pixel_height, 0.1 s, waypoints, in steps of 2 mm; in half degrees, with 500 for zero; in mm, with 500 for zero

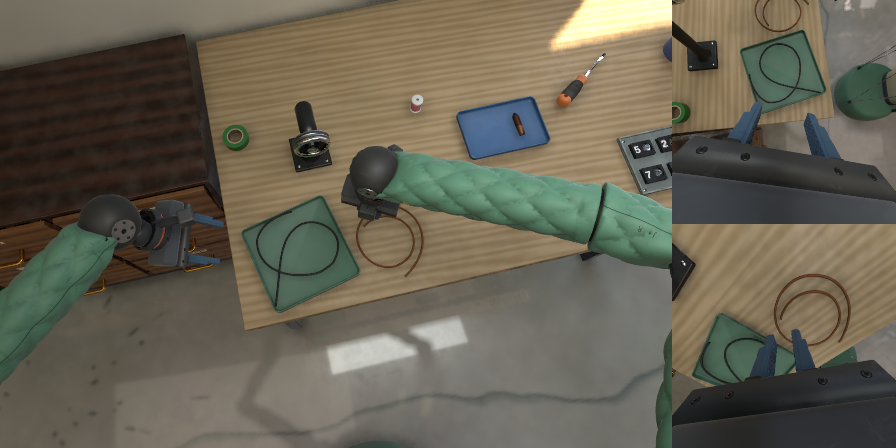R 54 963 318, 1 100 -1, 96 -1 -29, 22. L -248 876 230, 54 84 7, -7 12 -99, 60. Camera 1889, -2 96 29, 100 2 0

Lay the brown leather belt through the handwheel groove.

R358215445501503500500 L212241506500500501500
